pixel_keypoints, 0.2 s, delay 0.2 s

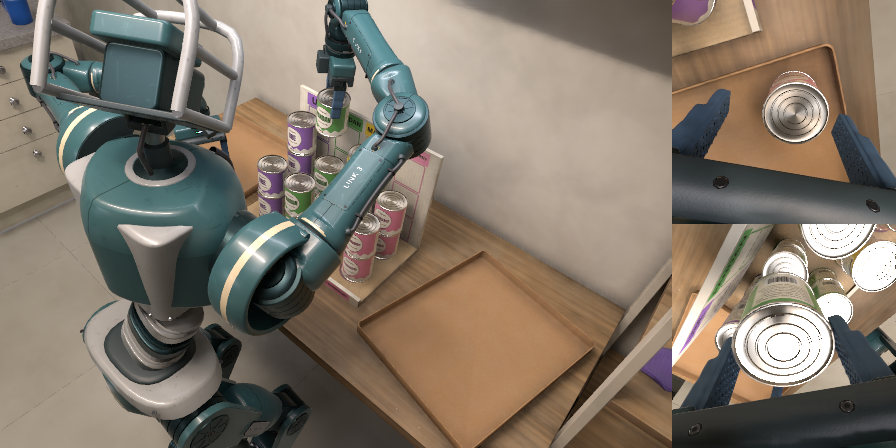R -7 -268 1072, -14 66 74, 14 75 -64, 73. L -324 -145 1226, 3 78 62, -93 25 -26, 88. Base. Camera 914, 7 -72 -70

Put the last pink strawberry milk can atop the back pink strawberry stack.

R499234513493298507499328508 L359358509343425512385411520 B500500500
